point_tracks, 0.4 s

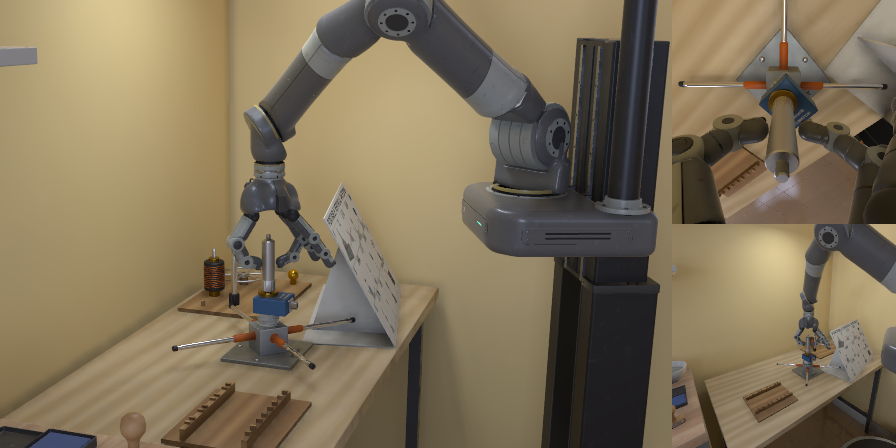R -130 82 1771, -2 97 22, 90 -8 43, 29, tips 0 -27 158, 30 113 166, 0 25 160, -30 116 164. Base. Camera 656, 2 -97 -22
0: (268.4, 204.7, 1.744)
1: (256.5, 266.5, 1.761)
2: (279.8, 264.0, 1.782)
3: (0.000, -0.027, 0.158)
4: (0.030, 0.113, 0.166)
5: (0.000, 0.025, 0.160)
6: (-0.030, 0.116, 0.164)
base: (0.000, 0.000, 0.000)

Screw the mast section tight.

0: (268.0, 204.2, 1.746)
1: (264.0, 268.0, 1.749)
2: (271.6, 261.6, 1.795)
3: (0.000, -0.028, 0.158)
4: (0.030, 0.123, 0.158)
6: (-0.030, 0.124, 0.158)
